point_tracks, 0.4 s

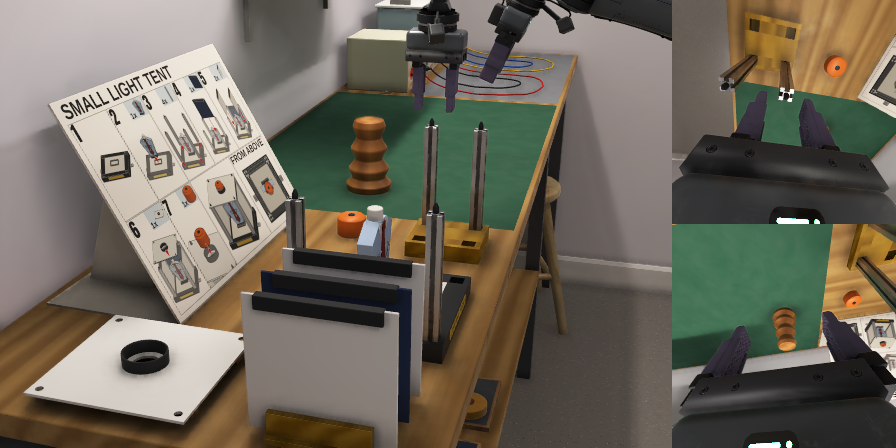R 295 -292 1671, -35 83 43, -30 34 -89, 94. L 168 -206 1508, 0 93 37, -95 -11 29, 43. Base. Camera 606, -1 -93 -36
0: (519.6, 9.3, 1.619)
1: (495.4, 63.3, 1.722)
2: (487.1, 74.3, 1.620)
10: (436.3, 30.9, 1.464)
11: (415.4, 100.7, 1.517)
12: (452.0, 103.2, 1.499)
base: (0.000, 0.000, 0.000)

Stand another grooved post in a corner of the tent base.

0: (519.6, 9.4, 1.619)
1: (495.4, 63.4, 1.722)
2: (487.1, 74.4, 1.620)
10: (434.1, 41.1, 1.471)
11: (413.3, 110.2, 1.524)
12: (449.7, 112.9, 1.506)
